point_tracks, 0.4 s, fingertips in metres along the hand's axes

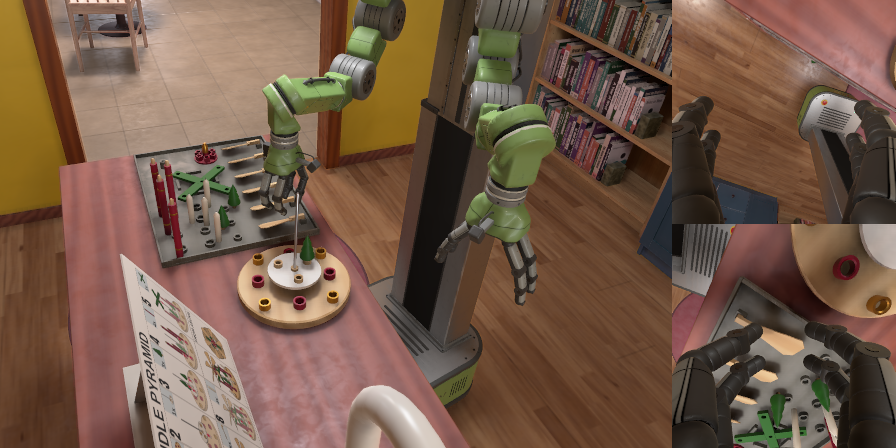R -118 -51 1334, -5 81 59, -53 48 -70, 38, tips 18 -27 147, 18 27 146, -18 27 147, -18 -27 147. L 247 77 973, -5 79 61, -76 -42 49, 126, tips 18 74 147, 18 -74 147, -18 -74 147, -18 74 147. Base. Camera 879, 4 -79 -61
0: (283.3, 154.4, 1.263)
1: (290.8, 194.8, 1.354)
2: (275.6, 206.4, 1.313)
3 thumb: (0.018, -0.027, 0.147)
4 index: (0.018, 0.027, 0.146)
5 middle: (-0.018, 0.027, 0.147)
6 ring: (-0.018, -0.027, 0.147)
10: (499.3, 211.3, 0.900)
11: (445.8, 250.1, 1.008)
12: (524.1, 290.5, 0.937)
13 thumb: (0.018, 0.074, 0.147)
14 index: (0.018, -0.074, 0.147)
15 middle: (-0.018, -0.074, 0.147)
16 ring: (-0.018, 0.074, 0.147)
base: (0.000, 0.000, 0.000)

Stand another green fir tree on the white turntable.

0: (247.3, 140.9, 1.309)
1: (258.6, 181.3, 1.398)
2: (239.5, 190.3, 1.364)
4 index: (0.018, 0.028, 0.147)
6 ring: (-0.018, -0.028, 0.147)
10: (499.2, 210.7, 0.900)
11: (445.8, 249.7, 1.009)
12: (524.1, 290.0, 0.937)
